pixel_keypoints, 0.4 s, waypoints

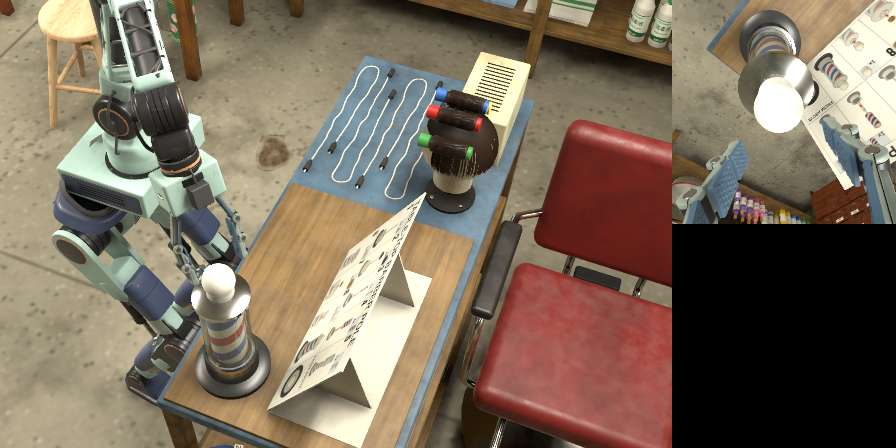R -199 59 1341, 20 81 55, 80 -46 38, 80. Base. Camera 1446, 1 -63 -77

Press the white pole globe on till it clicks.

R358463500368561508391543492 B500500500
